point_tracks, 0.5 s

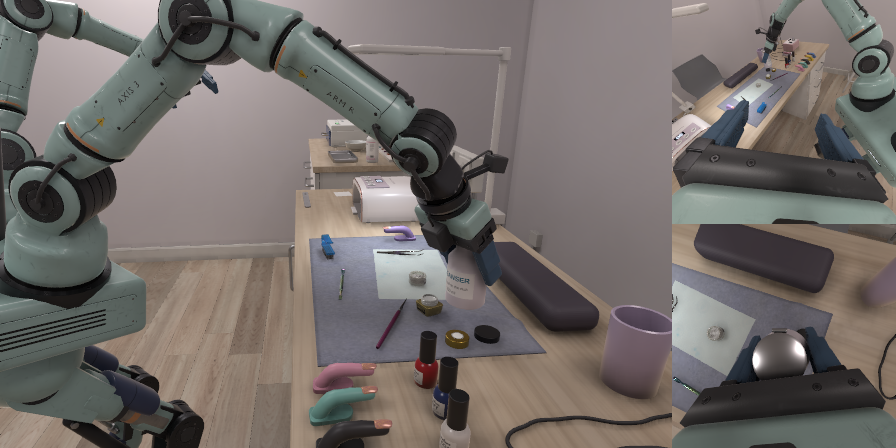R 204 62 652, 44 72 54, 55 26 -79, 59. L -335 -306 1024, 58 59 -56, -81 44 -38, 94. Camera 380, -1 -95 -32
0: (447.6, 205.2, 0.587)
1: (451.3, 256.1, 0.683)
2: (493.7, 274.1, 0.620)
10: (173.0, 72.2, 1.091)
11: (168.7, 100.5, 1.002)
12: (214.4, 84.7, 1.045)

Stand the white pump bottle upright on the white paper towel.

0: (414.3, 181.2, 0.716)
1: (416.8, 226.8, 0.813)
2: (448.9, 236.0, 0.765)
10: (173.0, 72.2, 1.091)
11: (168.7, 100.6, 1.002)
12: (214.3, 84.7, 1.045)
